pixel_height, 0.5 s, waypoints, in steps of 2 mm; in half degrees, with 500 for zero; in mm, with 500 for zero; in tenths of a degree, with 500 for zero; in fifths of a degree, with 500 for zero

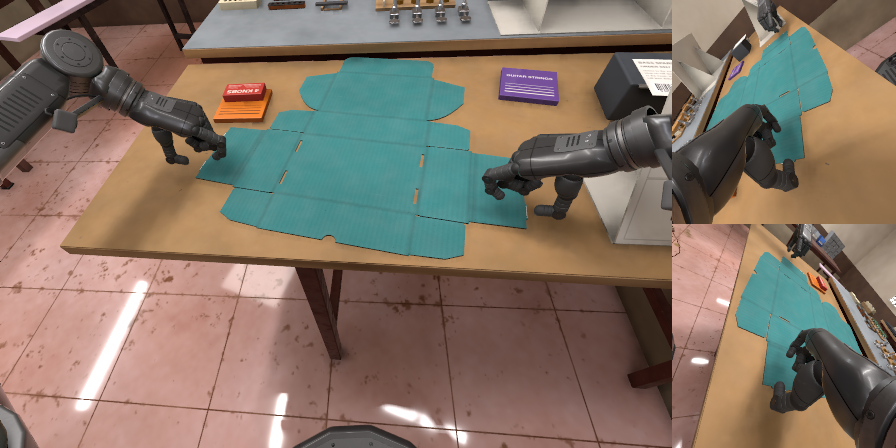R 236 395 305, -7 100 4, -87 -8 49, 26, tips 16 18 108, 16 75 108, 6 43 73, -10 40 65, -21 39 59. L -280 396 446, 8 100 0, -100 8 0, 30, tips 16 -16 107, 16 -78 108, 6 -44 74, -10 -40 66, -22 -39 60. Base. Head 21 41. Camera 1201, -7 81 59, 100 8 0

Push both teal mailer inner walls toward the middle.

R515205403500500500502t500498498i500503499m500500501r500500501l500500500 L202162402500499500499t500500501i500499501m500500500r500500501l501501502 B500500500 E499500
